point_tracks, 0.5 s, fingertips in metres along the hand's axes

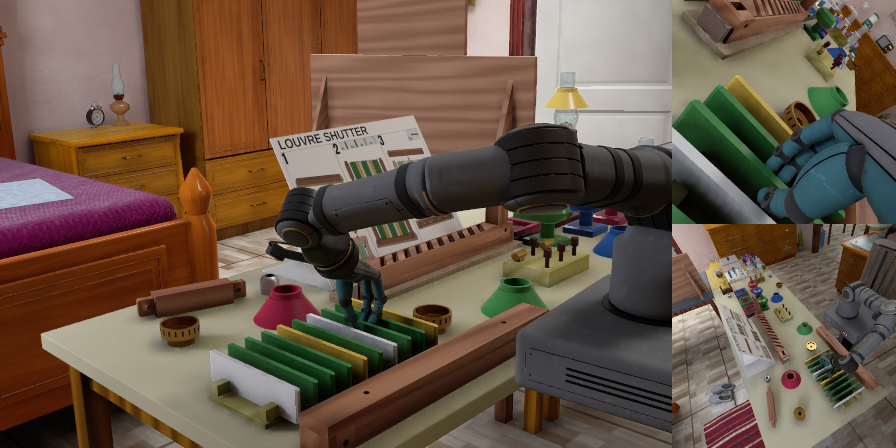R 38 142 1132, 7 95 29, 71 -25 66, 13, tips 13 26 104, 20 52 106, 5 52 105. Base. Camera 479, -3 -97 -25
0: (355.5, 242.4, 1.097)
1: (352.9, 323.6, 1.121)
2: (368.4, 315.9, 1.143)
3 thumb: (0.013, 0.026, 0.104)
4 index: (0.020, 0.052, 0.106)
5 middle: (0.005, 0.052, 0.105)
base: (0.000, 0.000, 0.000)

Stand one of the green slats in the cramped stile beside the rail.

0: (353.4, 245.5, 1.095)
1: (353.8, 325.5, 1.123)
2: (366.4, 318.7, 1.141)
3 thumb: (0.013, 0.030, 0.104)
4 index: (0.020, 0.047, 0.106)
5 middle: (0.005, 0.048, 0.105)
